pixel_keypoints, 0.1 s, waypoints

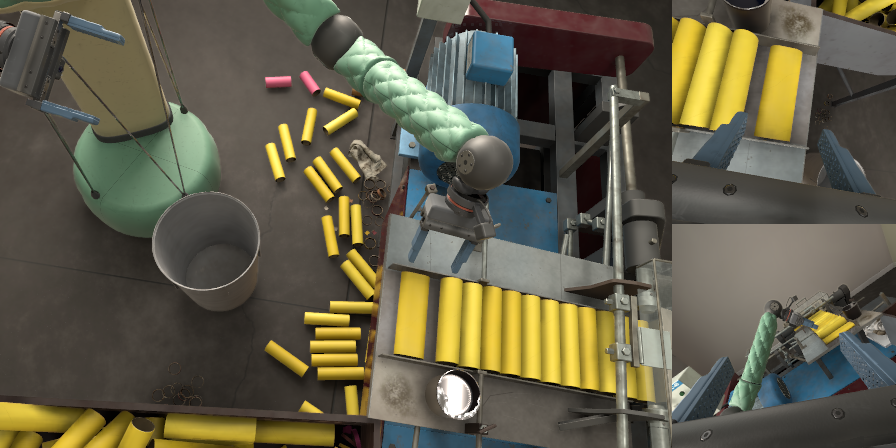R -334 -208 744, 95 30 5, -30 96 -2, 110. L 181 66 955, -28 79 54, -96 -25 -13, 74. Camera 1954, 9 -38 -92

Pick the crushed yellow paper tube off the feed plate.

R184242500280216500253345500 L623496505572562509619578511
